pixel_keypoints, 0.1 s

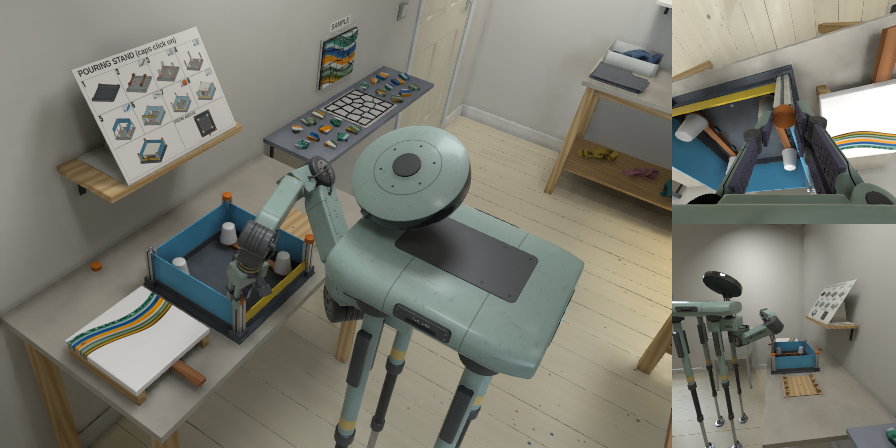R -246 183 1499, -28 61 74, -74 36 -57, 28. Base. Camera 2085, 11 -78 -62

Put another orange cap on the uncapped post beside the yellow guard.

R411568501410601500398611503 B500500500
